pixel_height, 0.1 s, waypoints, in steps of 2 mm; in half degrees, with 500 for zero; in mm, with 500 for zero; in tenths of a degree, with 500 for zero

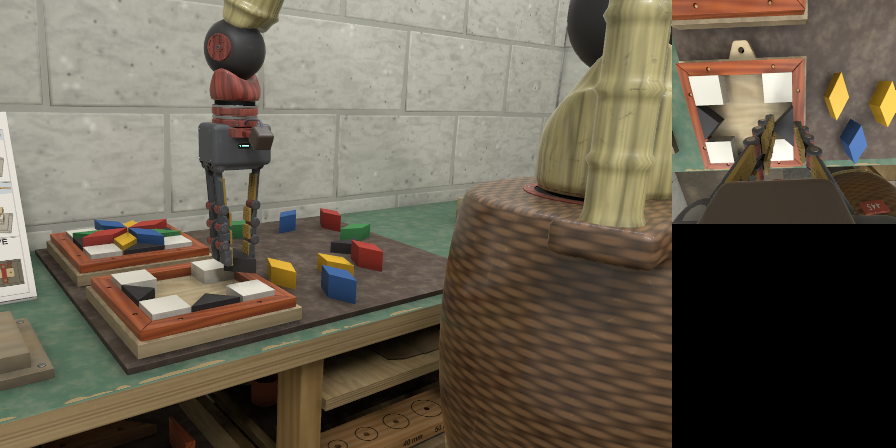R -137 233 800, 1 100 -1, 80 0 61, 29. Base. Camera 1186, 1 23 97, 100 -5 0

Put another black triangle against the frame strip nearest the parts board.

R234248475500500500491 B500500500
